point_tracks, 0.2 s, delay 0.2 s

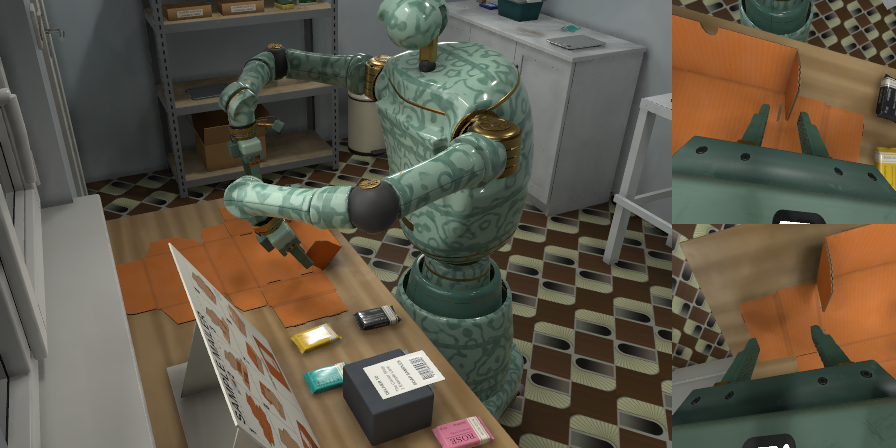R -208 -110 1610, 11 86 49, 39 41 -82, 73. L -73 72 1397, 51 60 62, 40 47 -79, 40. Base. Camera 827, -1 -86 -51
0: (244.2, 135.3, 1.552)
1: (247.9, 173.1, 1.648)
2: (258.2, 186.2, 1.572)
10: (270.5, 222.7, 1.323)
11: (306.6, 262.8, 1.374)
12: (296.8, 248.9, 1.421)
base: (0.000, 0.000, 0.000)

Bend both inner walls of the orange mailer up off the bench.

0: (240.4, 144.0, 1.597)
1: (241.0, 181.3, 1.692)
2: (251.4, 194.5, 1.611)
10: (268.1, 207.4, 1.293)
11: (295.8, 258.5, 1.335)
12: (283.4, 240.5, 1.395)
